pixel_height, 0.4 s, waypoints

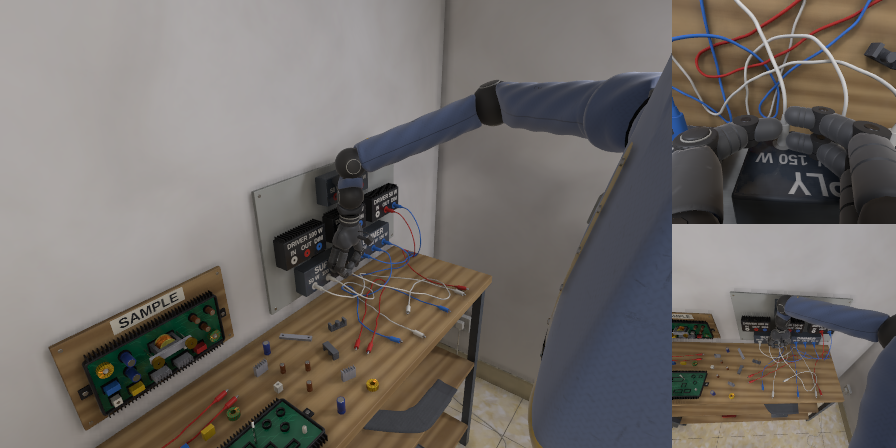R -2 654 1108, -8 99 7, -64 1 -77, 2, tips 0 -13 160, 15 10 160, -15 13 162. Base. Camera 750, -2 40 92, 100 6 0

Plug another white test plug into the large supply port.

R346270096500500500513t500495499i500508499m500504498 B500500500
